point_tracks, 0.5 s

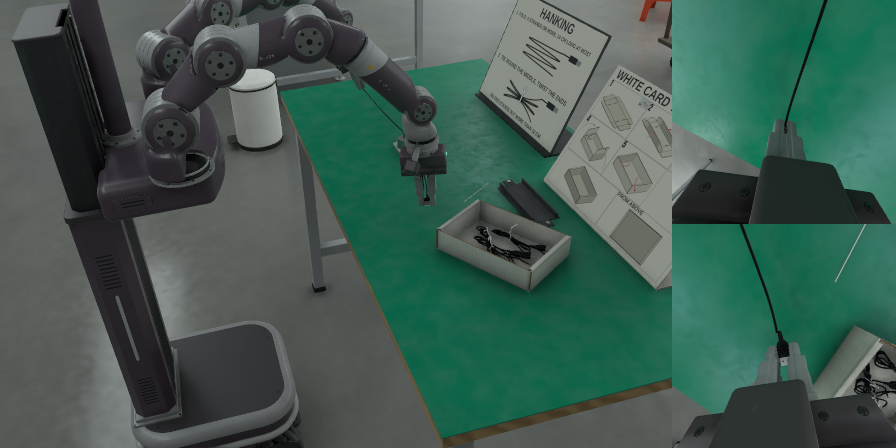R 200 -57 1453, 15 81 57, 98 -4 -21, 14. L 73 -428 2017, 29 66 69, -86 49 -11, 2. Base. Camera 838, -7 -82 -56
0: (421.5, 149.5, 1.385)
1: (418.2, 197.4, 1.457)
2: (433.7, 196.7, 1.449)
10: (348.0, 49.6, 1.934)
11: (355.8, 84.4, 2.016)
12: (361.9, 81.0, 2.018)
base: (0.000, 0.000, 0.000)

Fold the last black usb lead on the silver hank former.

0: (350.5, 137.7, 1.442)
1: (350.3, 183.3, 1.516)
2: (356.6, 186.2, 1.504)
10: (344.9, 52.2, 1.936)
11: (351.8, 87.6, 2.016)
12: (357.4, 84.6, 2.019)
